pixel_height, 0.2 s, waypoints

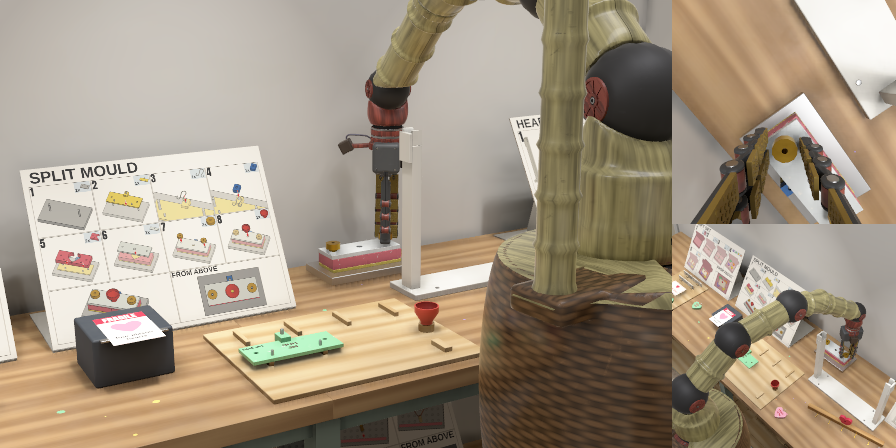R 91 528 1888, -1 100 -1, -9 -1 -100, 35. Camera 604, 0 26 96, 100 1 0

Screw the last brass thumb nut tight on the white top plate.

R384229076501475500500
